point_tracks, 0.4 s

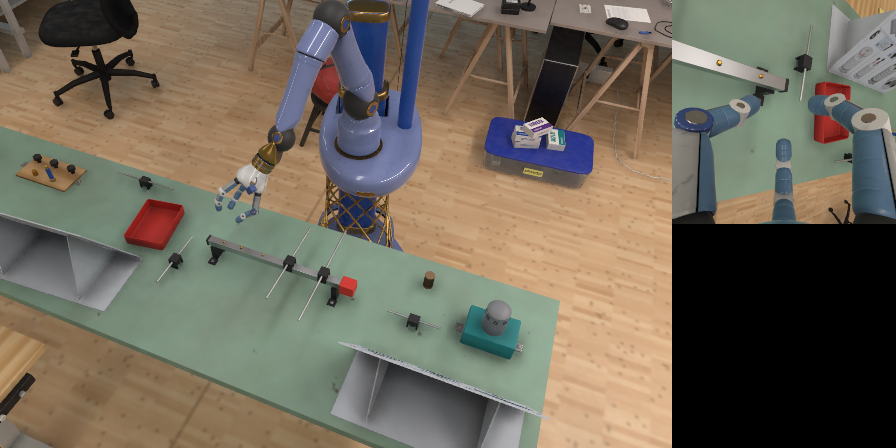R -292 -39 1519, -59 75 29, -73 -65 19, 54, tips 0 -35 147, 30 18 147, -31 18 147. Base. Camera 1249, 1 -67 -74
0: (253.4, 175.3, 1.484)
1: (239.0, 217.6, 1.512)
2: (220.3, 200.2, 1.526)
3: (0.000, -0.035, 0.147)
4: (0.030, 0.018, 0.147)
5: (-0.031, 0.018, 0.147)
base: (0.000, 0.000, 0.000)

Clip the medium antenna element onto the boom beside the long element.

0: (229.8, 167.3, 1.514)
1: (211.0, 205.2, 1.552)
2: (198.3, 185.3, 1.573)
4: (0.030, 0.017, 0.147)
